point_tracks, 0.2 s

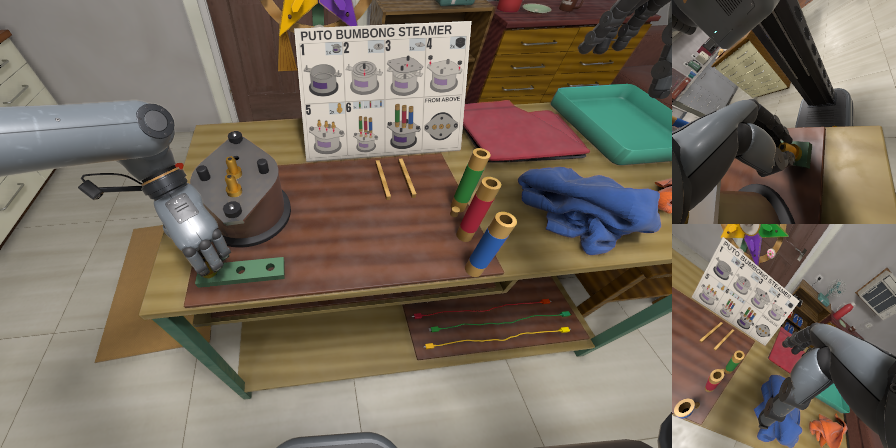R 352 -197 376, 0 64 77, -6 -77 64, 96, tips 17 -13 122, 29 106 123, 6 107 125, -18 107 121. L -236 67 552, 0 63 77, -69 -56 46, 10, tips 16 -34 123, 25 -61 125, 6 -59 124, -13 -53 121. Camera 1327, 0 -64 -77
0: (720.0, -75.3, 0.284)
1: (660.1, 84.1, 0.340)
2: (596.6, 41.9, 0.413)
3: (0.017, -0.013, 0.122)
4: (0.029, 0.106, 0.123)
5: (0.006, 0.107, 0.125)
6: (-0.018, 0.107, 0.121)
10: (175.8, 216.6, 0.459)
11: (198.2, 255.3, 0.559)
12: (206.4, 265.7, 0.545)
13: (0.016, -0.034, 0.123)
14: (0.025, -0.061, 0.125)
15: (0.006, -0.059, 0.124)
16: (-0.013, -0.053, 0.121)

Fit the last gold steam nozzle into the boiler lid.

0: (720.0, -75.3, 0.284)
1: (660.1, 84.2, 0.340)
2: (596.7, 41.9, 0.413)
10: (169.9, 206.4, 0.443)
11: (195.4, 249.8, 0.540)
12: (201.0, 256.9, 0.531)
13: (0.018, -0.044, 0.120)
14: (0.024, -0.053, 0.123)
15: (0.006, -0.057, 0.123)
16: (-0.013, -0.054, 0.121)
